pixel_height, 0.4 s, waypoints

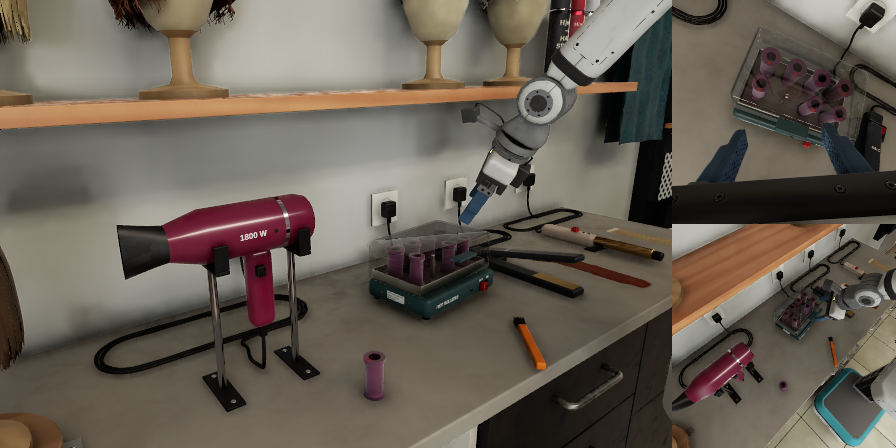R 241 217 840, -33 84 44, 43 -29 86, 76. Camera 440, -1 28 96, 100 2 0

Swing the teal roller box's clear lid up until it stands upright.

R487238148491540541500
